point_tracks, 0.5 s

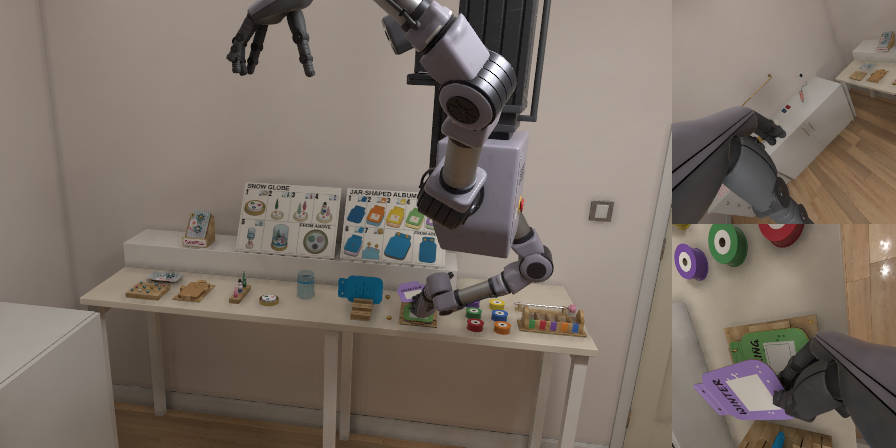R 283 271 2020, -46 -9 89, 27 93 24, 0, tips 15 42 124, 21 53 125, 5 52 125, -12 42 56, -28 40 52. L -98 -260 948, -2 96 29, 93 13 -35, 96, tips 15 12 123, 26 -105 124, 5 -106 125, -16 -106 122, -40 -102 103. Base. Camera 1783, 2 -96 -29
0: (435.0, 306.3, 1.914)
1: (413.8, 296.4, 2.018)
2: (415.1, 301.4, 2.022)
3: (0.015, 0.042, 0.124)
4: (0.021, 0.053, 0.125)
5: (0.005, 0.052, 0.125)
6: (-0.012, 0.042, 0.056)
7: (-0.028, 0.040, 0.052)
10: (275.7, -9.8, 0.913)
11: (307.8, 68.5, 0.927)
12: (246.0, 66.3, 0.968)
13: (0.015, 0.012, 0.123)
14: (0.026, -0.105, 0.124)
15: (0.005, -0.106, 0.125)
16: (-0.016, -0.106, 0.122)
17: (-0.040, -0.102, 0.103)
base: (0.000, 0.000, 0.000)

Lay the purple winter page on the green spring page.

0: (433.1, 311.7, 1.896)
1: (416.6, 302.8, 2.009)
2: (416.8, 308.4, 2.010)
3: (0.020, 0.073, 0.107)
4: (0.019, 0.035, 0.116)
5: (0.005, 0.036, 0.115)
7: (-0.027, 0.040, 0.051)
10: (275.7, -9.9, 0.913)
11: (307.8, 68.5, 0.927)
12: (246.0, 66.2, 0.968)
